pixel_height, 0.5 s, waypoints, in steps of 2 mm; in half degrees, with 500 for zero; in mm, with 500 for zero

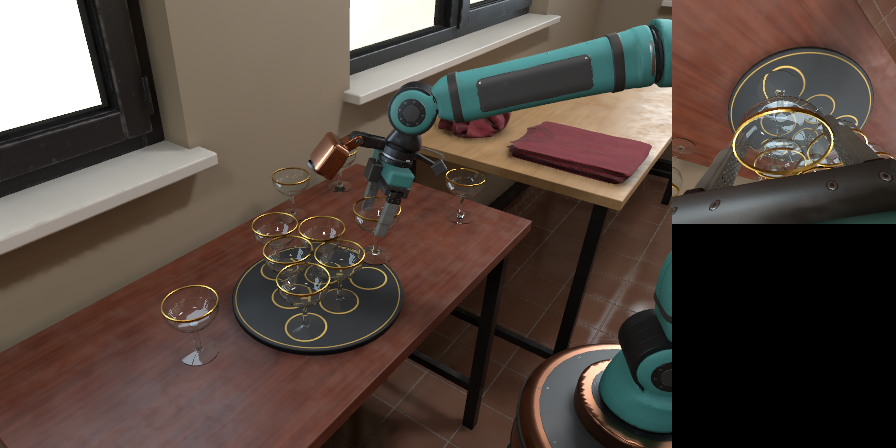R 68 517 885, -29 95 -6, 21 0 -98, 89. Camera 1428, -1 52 86, 100 1 0

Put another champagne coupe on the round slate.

R367224450499499500495
